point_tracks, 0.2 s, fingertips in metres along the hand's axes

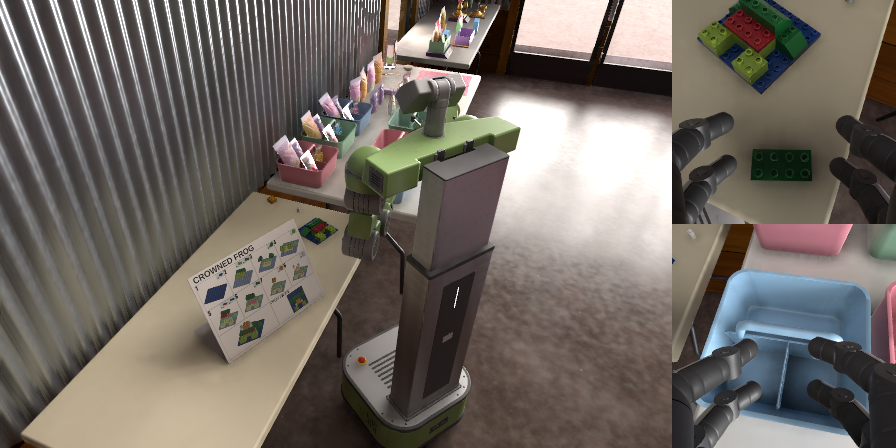R 305 -334 2185, -64 53 56, 19 -59 78, 36, tips 18 -26 147, 18 26 147, -18 26 147, -18 -26 147. L 88 -54 2055, -61 63 48, 0 -61 80, 75, tips 18 46 147, 18 -45 147, -18 -45 147, -18 45 147. Base. Camera 1279, 1 -80 -60
0: (424.2, 130.0, 2.118)
1: (403.6, 150.3, 2.163)
2: (404.6, 144.3, 2.207)
3 thumb: (0.018, -0.026, 0.147)
4 index: (0.018, 0.026, 0.147)
5 middle: (-0.018, 0.026, 0.147)
6 ring: (-0.018, -0.026, 0.147)
10: (375.0, 190.9, 1.998)
11: (355.8, 203.5, 2.093)
12: (356.7, 216.9, 2.017)
13 thumb: (0.018, 0.046, 0.147)
14 index: (0.018, -0.045, 0.147)
15 middle: (-0.018, -0.045, 0.147)
16 ring: (-0.018, 0.045, 0.147)
base: (0.000, 0.000, 0.000)

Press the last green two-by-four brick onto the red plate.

0: (424.2, 130.1, 2.118)
1: (403.6, 150.4, 2.163)
2: (404.6, 144.3, 2.207)
6 ring: (-0.018, -0.027, 0.147)
10: (374.4, 194.9, 2.008)
11: (355.2, 207.3, 2.103)
12: (356.2, 220.8, 2.027)
13 thumb: (0.018, 0.045, 0.147)
14 index: (0.018, -0.046, 0.147)
